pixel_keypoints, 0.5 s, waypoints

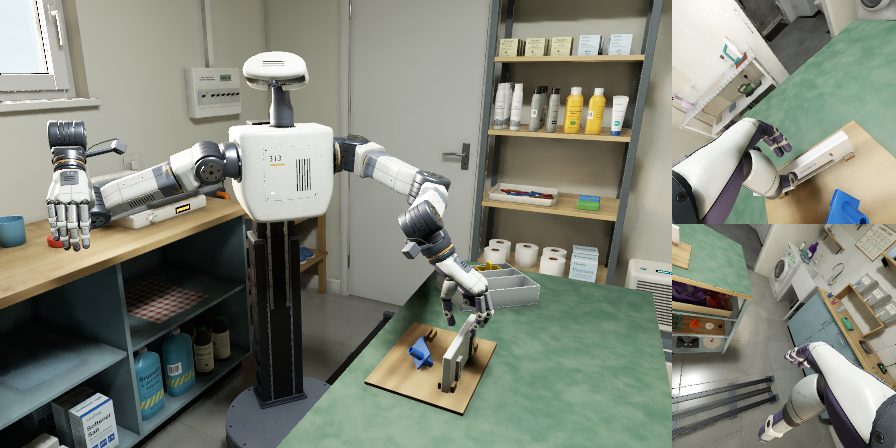R -531 23 1044, 0 96 30, 37 27 -89, 96, tips 15 -12 123, 21 106 124, 4 106 125, -13 107 122, -28 104 102. L 258 200 1002, 1 95 30, -87 -14 47, 30, tips 15 -24 125, 24 -69 125, 6 -69 126, -10 -40 66, -22 -39 60. Base. Camera 600, 0 -96 -30

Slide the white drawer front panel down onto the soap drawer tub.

R241432500 L629585511615661507634669512t500493500i500504500m500506500r500500500l500500500 B500500500
